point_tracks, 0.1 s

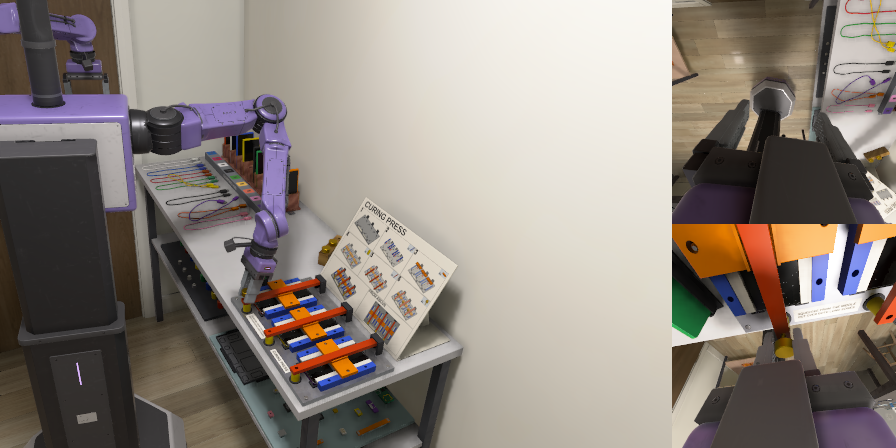R -232 186 1440, -34 89 30, 52 44 -73, 26. L -764 -379 1699, -9 87 48, 94 -8 32, 94. Base. Camera 923, 9 -87 -48
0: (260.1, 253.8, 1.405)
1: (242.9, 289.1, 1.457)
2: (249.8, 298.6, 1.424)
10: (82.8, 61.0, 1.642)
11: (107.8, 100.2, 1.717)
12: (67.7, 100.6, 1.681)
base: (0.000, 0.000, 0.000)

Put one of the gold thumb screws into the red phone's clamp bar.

0: (260.1, 256.3, 1.408)
1: (244.9, 294.1, 1.452)
2: (247.9, 298.2, 1.437)
base: (0.000, 0.000, 0.001)
